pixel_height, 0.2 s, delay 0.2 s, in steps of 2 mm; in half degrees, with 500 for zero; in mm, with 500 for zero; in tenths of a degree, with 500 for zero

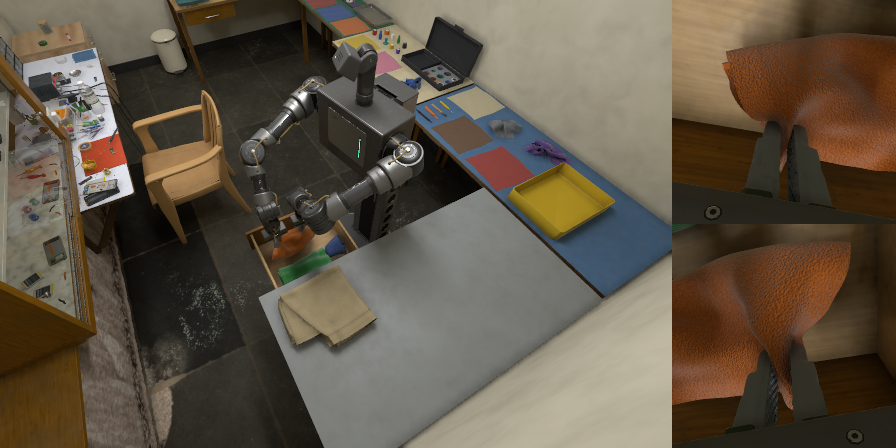R -273 1343 820, 1 99 13, -87 7 -49, 11. L -163 1340 891, -12 99 5, -87 -7 -49, 8. Base. Camera 2038, 1 83 56, 100 -1 0

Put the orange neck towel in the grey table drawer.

R277240343501501501496 L300228344501500500498
